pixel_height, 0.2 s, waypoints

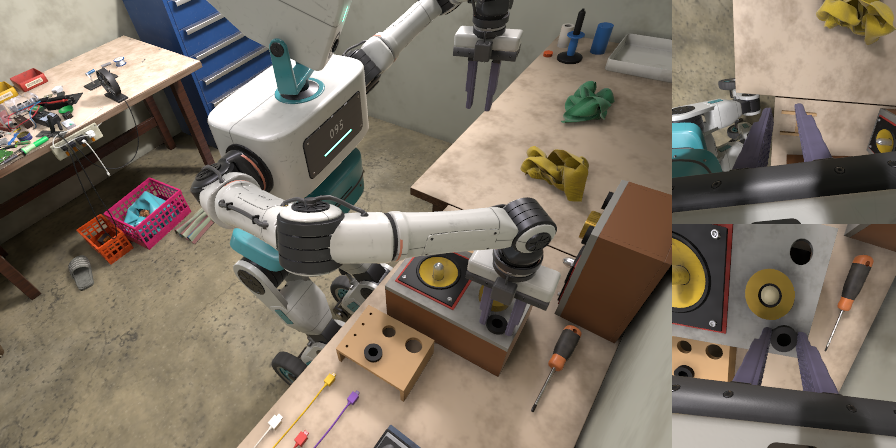R 209 716 407, 0 100 0, 83 0 -56, 36. L 267 557 888, 0 100 0, 89 0 -45, 31. Base. Camera 853, -9 72 69, 99 12 0

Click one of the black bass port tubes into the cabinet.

R496323127500500500491 L478102297500500500500 B500500500
